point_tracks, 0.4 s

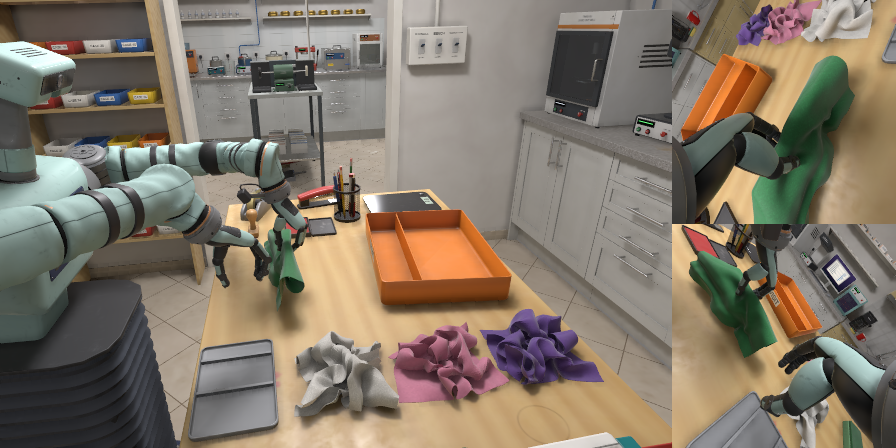R -164 92 766, 3 91 42, 89 -22 41, 44, tips 13 11 104, 18 68 106, 3 68 105. L -113 53 968, -29 83 48, -94 -34 2, 3, tips 15 -31 104, 18 -49 104, 4 -45 106. Base. Camera 1448, -3 -91 -41
0: (232.3, 212.8, 0.716)
1: (222.8, 280.8, 0.753)
2: (258.5, 271.1, 0.779)
3: (0.013, 0.011, 0.104)
4: (0.018, 0.068, 0.106)
5: (0.003, 0.068, 0.105)
10: (297.2, 200.7, 0.910)
11: (278.9, 245.1, 0.969)
12: (288.6, 248.7, 0.968)
13: (0.015, -0.031, 0.104)
14: (0.018, -0.049, 0.104)
15: (0.004, -0.045, 0.106)
base: (0.000, 0.000, 0.000)

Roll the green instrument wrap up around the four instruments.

0: (232.4, 212.8, 0.716)
1: (222.7, 280.9, 0.753)
2: (258.7, 271.1, 0.779)
5: (0.004, 0.068, 0.106)
10: (306.9, 203.8, 0.915)
11: (289.1, 247.7, 0.975)
12: (297.4, 251.0, 0.973)
13: (0.015, -0.049, 0.097)
14: (0.017, -0.040, 0.101)
15: (0.004, -0.036, 0.102)
